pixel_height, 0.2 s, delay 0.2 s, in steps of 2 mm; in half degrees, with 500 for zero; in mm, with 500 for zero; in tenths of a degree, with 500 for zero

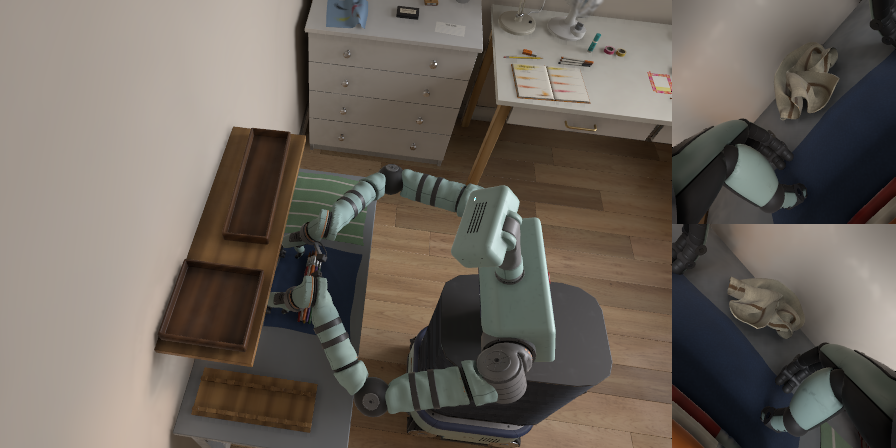R -88 1298 750, -5 100 1, -99 -5 14, 27, tips 13 20 104, 18 60 105, 4 60 105. L -118 1298 573, -6 100 1, 99 6 -14, 28, tips 12 -19 104, 18 -60 105, 3 -60 105. Base. Camera 2111, 3 83 55, 100 -4 0

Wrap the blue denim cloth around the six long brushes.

R289255404500500500484t500509498i500493498m500496499 L275309405500500500501t500500500i500500499m500500500 B500500500
